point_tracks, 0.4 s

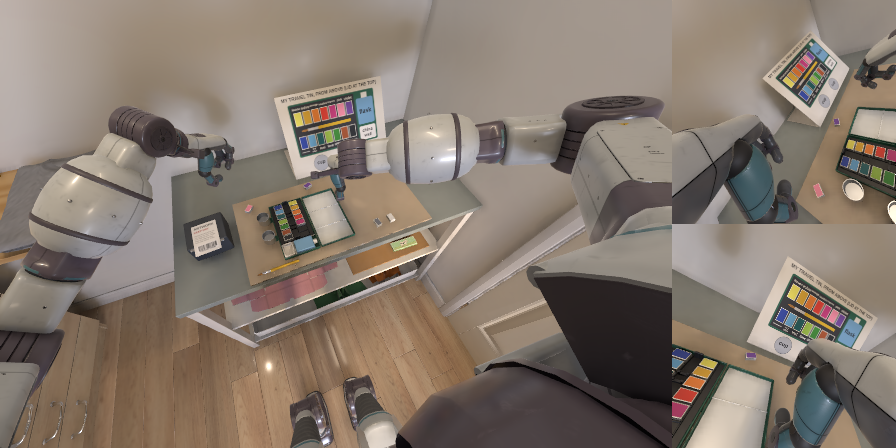R 3 -123 829, -1 55 83, -16 -82 55, 26, tips 24 26 133, 25 90 135, 9 55 92. L -336 -148 732, 0 56 83, -22 81 -55, 17, tips 24 -32 133, 26 -84 135, 8 -54 93. Camera 733, 0 -55 -83
0: (336.6, 159.5, 0.729)
1: (337.1, 191.8, 0.816)
2: (335.0, 181.8, 0.841)
3: (0.024, 0.026, 0.133)
4: (0.025, 0.090, 0.135)
5: (0.009, 0.055, 0.092)
10: (205.5, 139.8, 0.633)
11: (220.2, 177.9, 0.722)
12: (226.0, 169.3, 0.743)
13: (0.024, -0.032, 0.133)
14: (0.026, -0.084, 0.135)
15: (0.008, -0.054, 0.093)

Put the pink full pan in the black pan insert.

0: (336.8, 159.6, 0.729)
1: (337.8, 192.0, 0.816)
2: (336.0, 181.9, 0.841)
3: (0.025, 0.026, 0.133)
4: (0.024, 0.090, 0.135)
5: (0.009, 0.055, 0.093)
10: (226.5, 167.5, 0.732)
11: (237.2, 197.6, 0.823)
12: (242.2, 189.5, 0.843)
